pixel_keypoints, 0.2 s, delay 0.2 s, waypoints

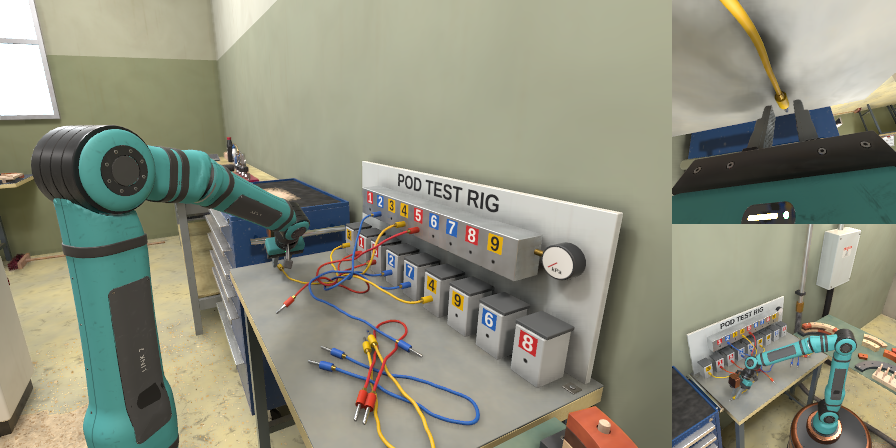R -179 123 1202, -24 59 77, -91 14 -39, 27. Camera 479, -2 -96 -28

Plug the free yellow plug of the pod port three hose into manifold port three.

R450531503
